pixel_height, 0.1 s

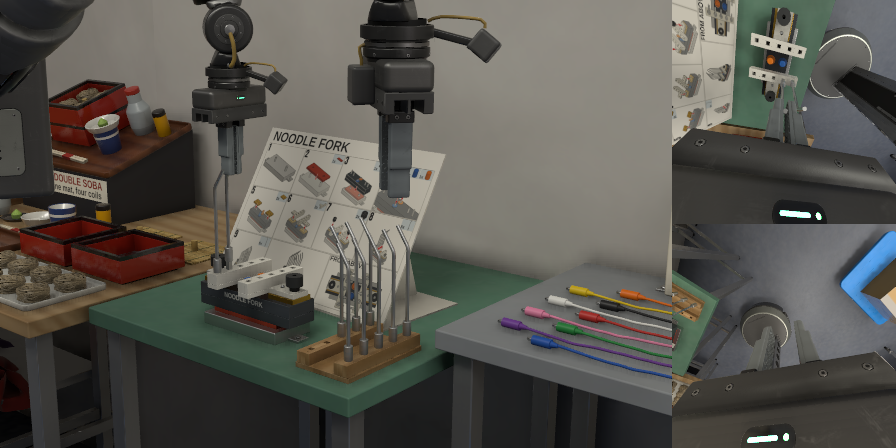R 57 198 968, -1 100 0, 17 0 -99, 28. L -161 286 1517, 0 100 0, -67 0 -74, 4. Base. Camera 549, 0 24 97, 100 0 0

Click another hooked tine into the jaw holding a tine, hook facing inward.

R393180351 L231169256500500500496 B500500500
